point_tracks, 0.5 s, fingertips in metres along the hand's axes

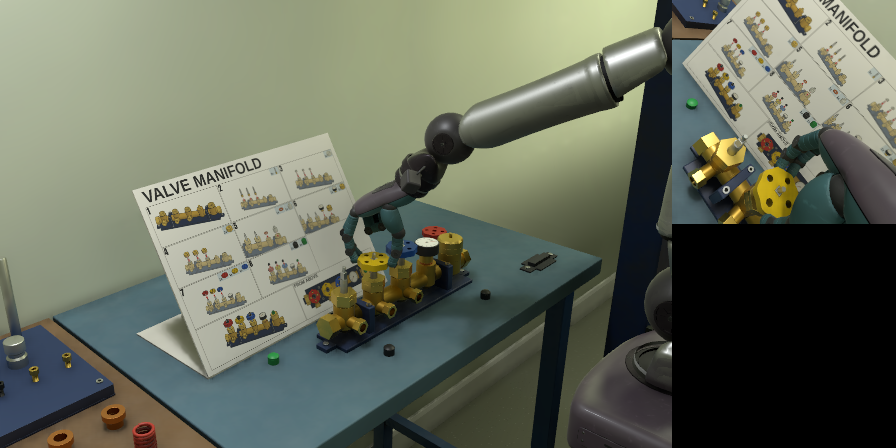R 61 53 1191, 1 92 39, -92 -15 37, 47, tips 16 15 124, 24 76 125, 6 76 125, -10 42 56, -22 42 51. Base. Camera 632, -1 -92 -38
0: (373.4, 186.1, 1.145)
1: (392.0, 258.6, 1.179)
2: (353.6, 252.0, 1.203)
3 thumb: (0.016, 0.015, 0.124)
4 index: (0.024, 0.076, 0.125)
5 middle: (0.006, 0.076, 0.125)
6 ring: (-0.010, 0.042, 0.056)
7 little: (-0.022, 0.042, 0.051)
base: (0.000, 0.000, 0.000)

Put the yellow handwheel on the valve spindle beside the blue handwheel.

0: (373.7, 172.8, 1.137)
1: (397.4, 246.9, 1.168)
2: (348.9, 238.9, 1.199)
3 thumb: (0.016, 0.006, 0.125)
4 index: (0.024, 0.087, 0.125)
5 middle: (0.006, 0.086, 0.125)
6 ring: (-0.010, 0.040, 0.059)
7 little: (-0.022, 0.040, 0.055)
